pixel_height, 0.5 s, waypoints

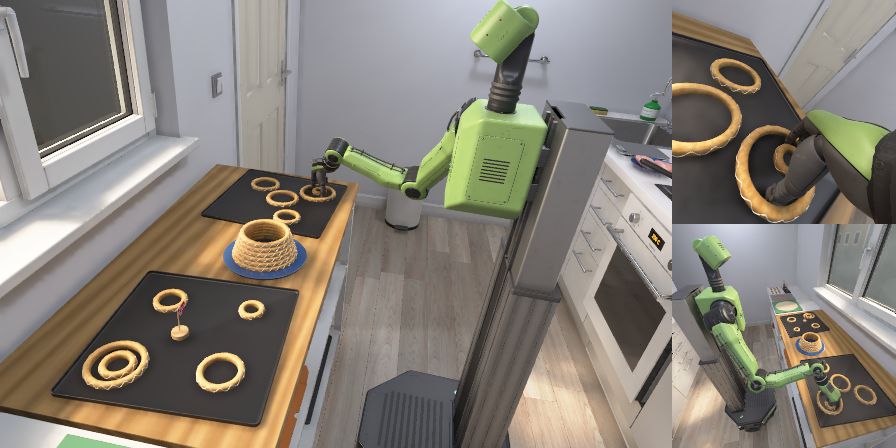R -11 738 1537, 0 100 -1, -41 1 91, 48, tips 14 7 125, 15 96 127, 6 44 74, -10 40 66. Base. Camera 758, 4 49 87, 100 -7 0

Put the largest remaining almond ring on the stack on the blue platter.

R317190024499500500517t500487498i500507498m500500499r500500500 B500500500
